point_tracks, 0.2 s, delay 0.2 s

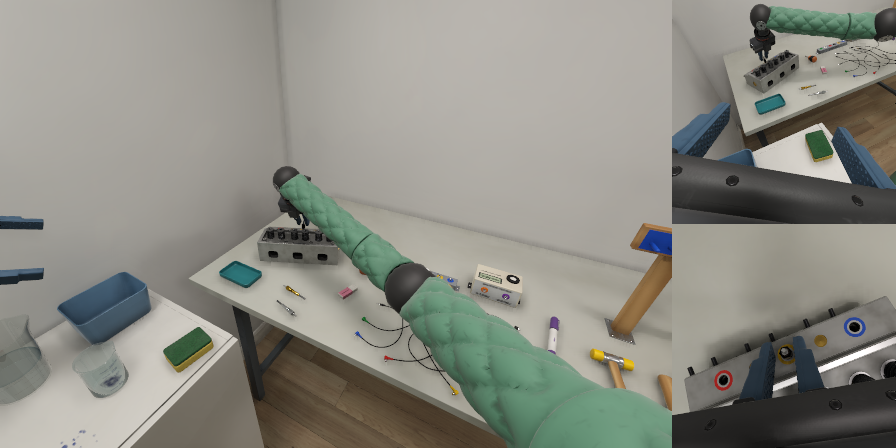R -119 -9 1078, 14 59 79, 96 10 -25, 21. L -534 42 528, 69 3 72, 51 69 -51, 110. Camera 636, 1 -86 -51
0: (293.7, 198.6, 0.982)
1: (296.9, 219.9, 1.083)
2: (307.5, 221.0, 1.072)
10: (-82.1, 249.1, 0.442)
11: (32.6, 275.4, 0.495)
12: (33.6, 221.4, 0.562)

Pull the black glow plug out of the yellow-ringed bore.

0: (287.1, 200.4, 0.993)
1: (297.3, 221.6, 1.091)
2: (306.1, 223.5, 1.069)
10: (-82.1, 249.2, 0.442)
11: (32.7, 275.5, 0.495)
12: (33.5, 221.4, 0.562)
